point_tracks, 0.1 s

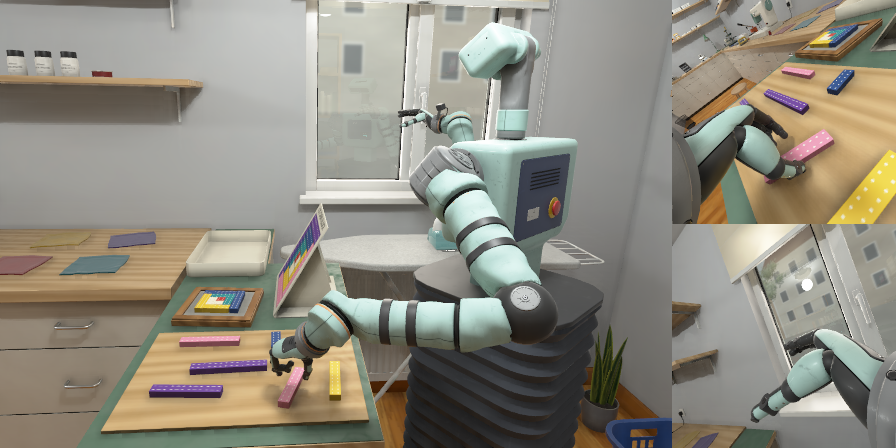R 222 -354 1490, -97 13 18, 6 -61 79, 81, tips 13 -10 103, 18 89 104, 3 90 105. L -85 287 849, 5 83 55, 98 7 -19, 25, tips 13 -13 105, 13 -65 105, 5 -36 62. Base. Camera 551, 2 -96 -27
0: (436.6, 112.1, 1.468)
1: (401.3, 124.9, 1.450)
2: (399.8, 112.2, 1.529)
3: (0.013, -0.010, 0.103)
4: (0.018, 0.089, 0.104)
5: (0.003, 0.090, 0.105)
10: (284.1, 328.6, 0.783)
11: (302.4, 373.6, 0.845)
12: (279.9, 370.4, 0.854)
13: (0.013, -0.013, 0.105)
14: (0.013, -0.065, 0.105)
15: (0.005, -0.036, 0.062)
base: (0.000, 0.000, 0.000)

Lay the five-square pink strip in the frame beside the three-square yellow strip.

0: (436.7, 112.1, 1.468)
1: (401.4, 124.9, 1.450)
2: (399.9, 112.2, 1.530)
10: (283.4, 332.1, 0.784)
11: (300.5, 376.3, 0.847)
12: (281.6, 373.6, 0.855)
13: (0.013, -0.019, 0.105)
14: (0.013, -0.060, 0.105)
